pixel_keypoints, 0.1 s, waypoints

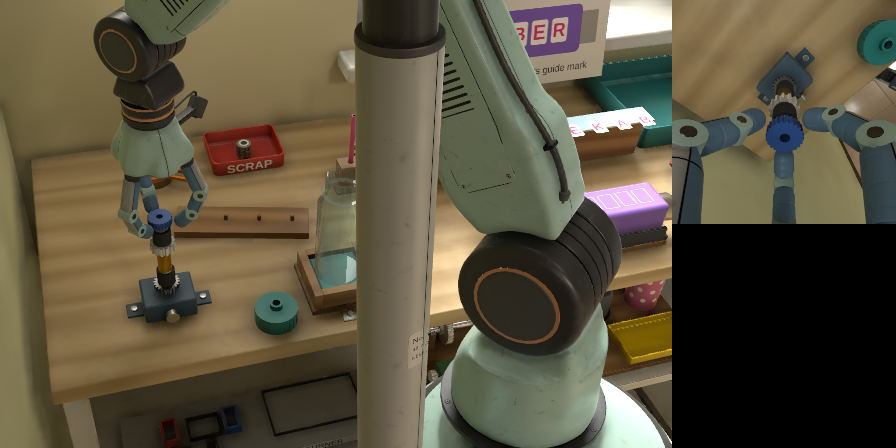R -221 -10 1101, -5 75 66, 51 59 -63, 35, tips 0 -25 146, 22 13 146, -22 13 147. Base. Camera 889, 5 -75 -66

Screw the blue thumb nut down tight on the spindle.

R316371501317472498331504503t500504500i496498500m504498500 B500500500
